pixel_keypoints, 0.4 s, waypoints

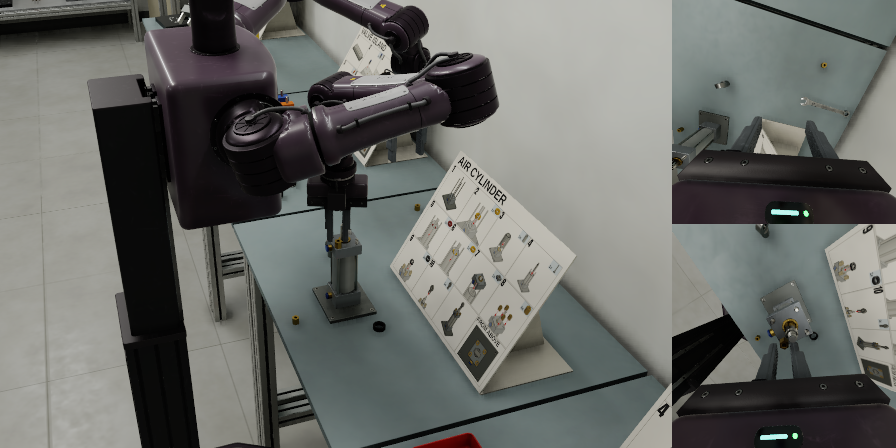R 3 20 1478, 0 86 52, 100 2 -5, 18. L 154 -158 1693, 0 86 51, 88 -25 41, 62. Base. Camera 966, 0 -86 -52

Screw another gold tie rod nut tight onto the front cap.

R500432498492520491509511504 L571316500 B500500500
